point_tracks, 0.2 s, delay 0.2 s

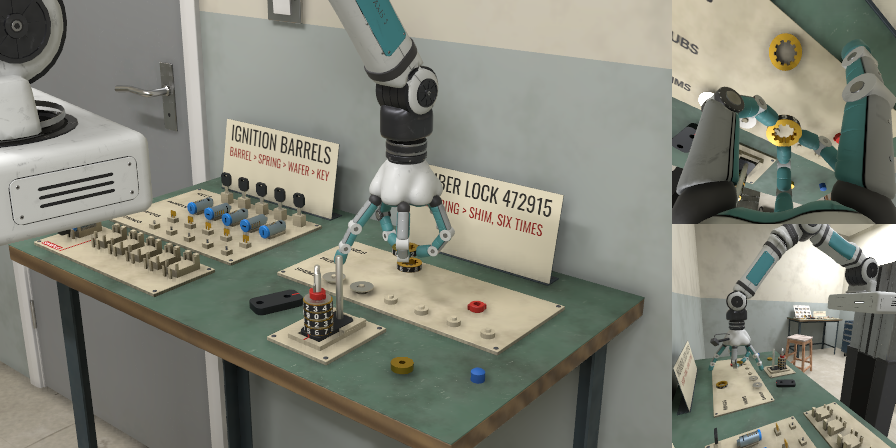R 104 45 1399, 2 93 36, 47 31 -83, 33, tips 0 -24 132, 94 -30 143, 15 20 132, -15 20 132, -94 -31 143. Base. Camera 593, -1 -94 -35
0: (405.1, 176.8, 1.356)
1: (395.0, 247.0, 1.421)
2: (414.0, 258.8, 1.377)
3: (0.000, -0.024, 0.132)
4: (0.094, -0.030, 0.143)
5: (0.015, 0.020, 0.132)
6: (-0.015, 0.020, 0.132)
7: (-0.094, -0.031, 0.143)
base: (0.000, 0.000, 0.000)

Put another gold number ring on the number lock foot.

0: (396.4, 133.3, 1.315)
1: (387.0, 209.6, 1.372)
2: (405.2, 216.4, 1.344)
3: (0.000, -0.018, 0.128)
4: (0.090, -0.030, 0.145)
5: (0.011, 0.015, 0.129)
6: (-0.011, 0.015, 0.129)
7: (-0.089, -0.029, 0.145)
